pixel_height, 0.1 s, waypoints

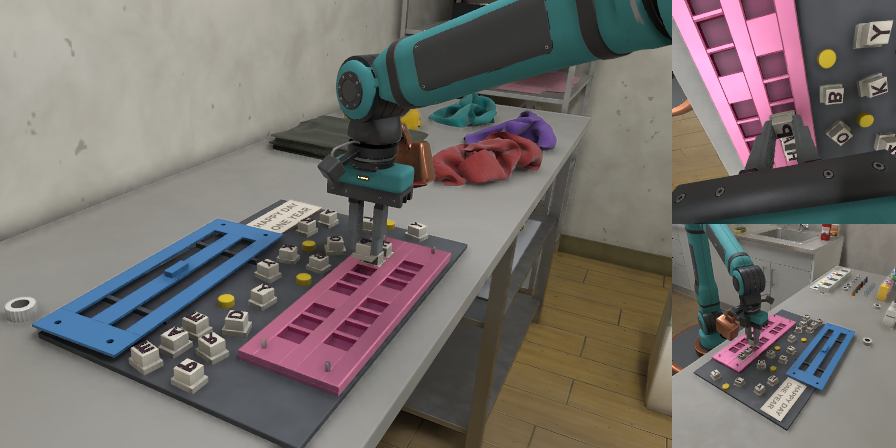R 57 372 788, 0 100 0, -89 0 47, 22. Camera 437, 1 40 92, 100 -4 0

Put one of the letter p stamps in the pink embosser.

R363243064500500500478
